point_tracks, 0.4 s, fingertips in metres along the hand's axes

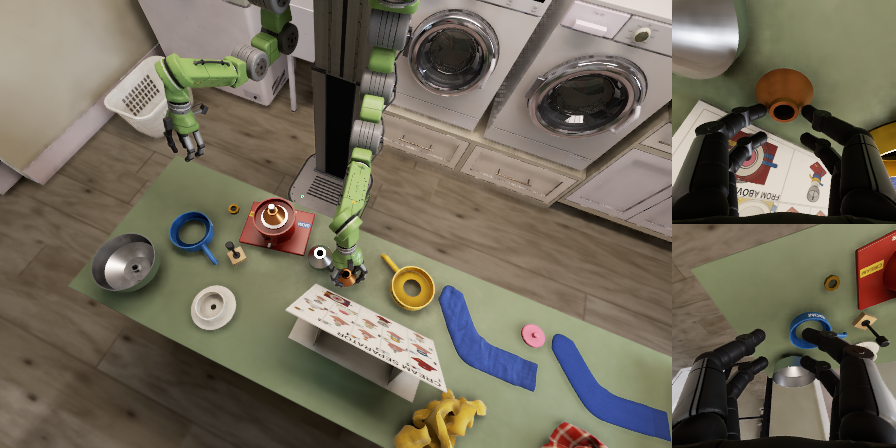R -476 -231 1020, -23 64 74, 80 55 -23, 40, tips 18 -28 147, 18 28 147, -18 27 146, -18 -28 146. L 40 179 1071, 5 71 70, 97 -20 13, 38, tips 18 27 147, 18 -28 147, -18 -28 146, -18 28 146. Base. Camera 1080, 3 -43 -90
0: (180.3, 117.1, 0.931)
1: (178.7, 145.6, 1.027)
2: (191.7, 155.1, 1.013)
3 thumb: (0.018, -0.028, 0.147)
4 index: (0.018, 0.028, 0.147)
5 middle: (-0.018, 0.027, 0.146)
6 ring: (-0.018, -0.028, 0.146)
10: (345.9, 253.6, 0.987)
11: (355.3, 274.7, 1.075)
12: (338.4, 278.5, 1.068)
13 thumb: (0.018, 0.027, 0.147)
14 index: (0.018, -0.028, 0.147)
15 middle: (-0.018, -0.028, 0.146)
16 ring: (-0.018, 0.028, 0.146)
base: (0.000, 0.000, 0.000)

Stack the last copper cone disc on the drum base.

0: (180.3, 117.0, 0.931)
1: (178.6, 145.5, 1.027)
2: (191.8, 155.0, 1.012)
4 index: (0.018, 0.029, 0.146)
5 middle: (-0.018, 0.028, 0.146)
6 ring: (-0.018, -0.028, 0.147)
10: (345.9, 253.5, 0.987)
11: (352.2, 275.4, 1.073)
12: (341.6, 277.7, 1.069)
13 thumb: (0.018, 0.017, 0.146)
14 index: (0.018, -0.018, 0.145)
15 middle: (-0.018, -0.017, 0.146)
16 ring: (-0.018, 0.018, 0.145)
